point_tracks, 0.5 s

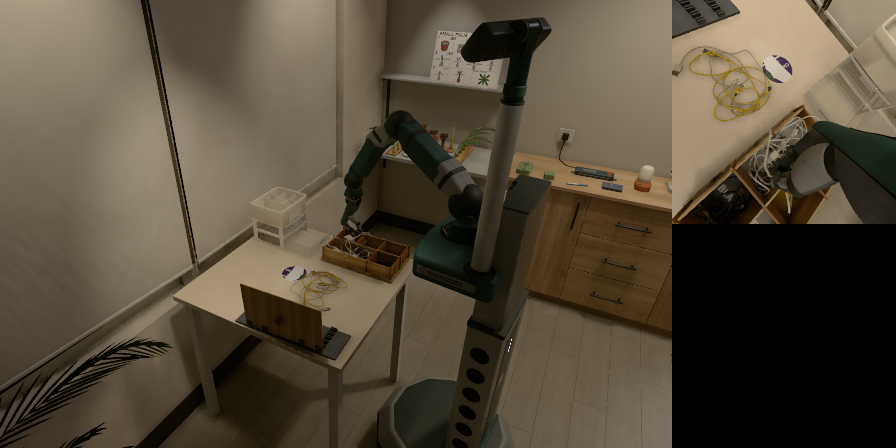R 96 43 1889, 56 81 20, -73 36 57, 0, tips 15 39 125, 24 46 124, 8 46 125. Base. Camera 1151, 0 -86 -51
0: (342.0, 209.9, 1.865)
1: (359.9, 232.6, 1.883)
2: (356.3, 234.3, 1.894)
3: (0.015, 0.039, 0.125)
4: (0.024, 0.046, 0.124)
5: (0.008, 0.046, 0.125)
base: (0.000, 0.000, 0.000)

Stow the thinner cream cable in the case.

0: (347.9, 208.3, 1.923)
1: (352.3, 236.1, 1.899)
2: (351.3, 236.7, 1.919)
3: (0.017, 0.061, 0.116)
4: (0.021, 0.039, 0.121)
5: (0.005, 0.038, 0.120)
